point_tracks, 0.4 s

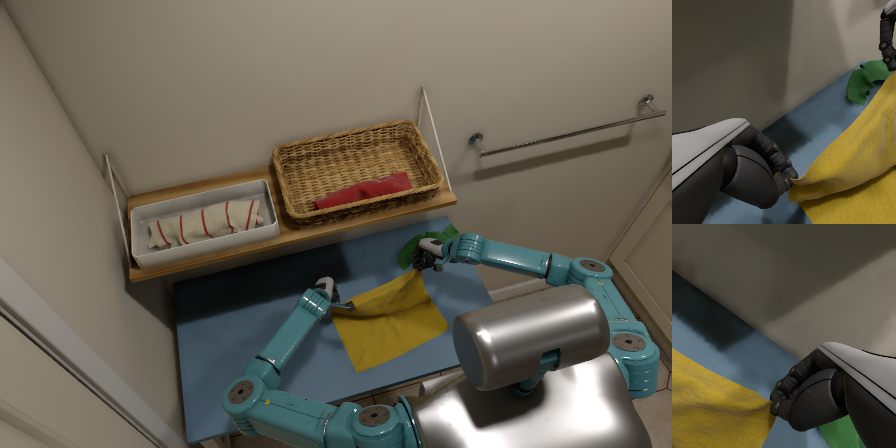R 247 127 1496, -23 69 69, -41 -71 57, 0, tips 15 44 123, 21 56 126, 5 46 121. L 0 222 1437, 30 55 78, 15 78 -61, 0, tips 11 -50 119, 20 -51 123, 4 -55 125. Base. Camera 1386, -3 -61 -79
0: (433.3, 238.8, 1.413)
1: (420.1, 268.5, 1.490)
2: (416.7, 263.4, 1.502)
3: (0.015, 0.044, 0.123)
4: (0.021, 0.056, 0.126)
5: (0.005, 0.046, 0.121)
10: (321.2, 281.6, 1.344)
11: (335.5, 304.3, 1.431)
12: (334.4, 298.2, 1.443)
13: (0.011, -0.050, 0.119)
14: (0.020, -0.051, 0.123)
15: (0.004, -0.055, 0.125)
base: (0.000, 0.000, 0.000)

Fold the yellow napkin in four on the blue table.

0: (426.4, 231.3, 1.443)
1: (413.4, 260.7, 1.520)
2: (410.1, 255.7, 1.531)
3: (0.020, 0.075, 0.105)
4: (0.019, 0.030, 0.112)
5: (0.005, 0.043, 0.119)
10: (314.8, 273.9, 1.365)
11: (330.4, 295.7, 1.452)
12: (329.1, 289.8, 1.465)
13: (0.020, -0.072, 0.106)
14: (0.019, -0.034, 0.113)
15: (0.005, -0.044, 0.119)
